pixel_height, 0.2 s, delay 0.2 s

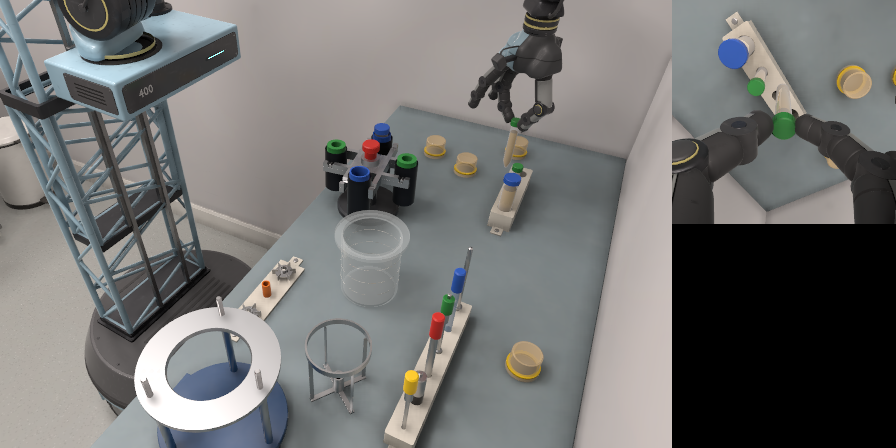R 369 527 957, 0 100 1, -48 -1 88, 17, tips 0 -21 176, 30 97 175, 0 19 178, -30 102 173. Base. Camera 746, 0 65 76, 100 0 0

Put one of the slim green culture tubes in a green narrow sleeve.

R488103253500536501485t500508497i500497501m500488495r500492503 B500500500
